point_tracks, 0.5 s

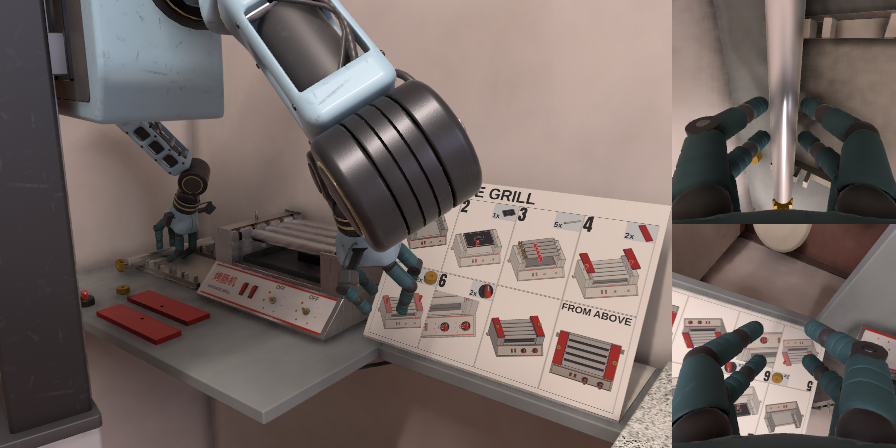R 70 101 838, 29 77 57, -91 4 40, 36, tips 19 -26 131, 19 26 131, -19 26 131, -19 -26 131. L -400 63 1455, -37 76 53, 66 62 -42, 28, tips 19 22 131, 19 -22 131, -19 -22 131, -19 22 131. Base. Camera 445, -1 -97 -24
0: (362.6, 230.1, 0.770)
1: (404.0, 295.4, 0.827)
2: (366.4, 295.2, 0.850)
3: (0.019, -0.026, 0.131)
4: (0.019, 0.026, 0.131)
5: (-0.019, 0.026, 0.131)
6: (-0.019, -0.026, 0.131)
10: (182.7, 210.7, 1.392)
11: (176.4, 255.2, 1.445)
12: (165.6, 242.7, 1.465)
13: (0.019, 0.022, 0.131)
14: (0.019, -0.022, 0.131)
15: (-0.019, -0.022, 0.131)
16: (-0.019, 0.022, 0.131)
base: (0.000, 0.000, 0.000)

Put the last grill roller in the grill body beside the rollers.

0: (362.8, 230.1, 0.770)
1: (404.2, 295.4, 0.827)
2: (366.4, 295.1, 0.850)
10: (182.8, 210.6, 1.392)
11: (173.8, 251.9, 1.450)
12: (168.4, 245.7, 1.460)
13: (0.019, -0.007, 0.118)
14: (0.019, 0.017, 0.110)
15: (-0.019, 0.017, 0.110)
16: (-0.019, -0.016, 0.111)
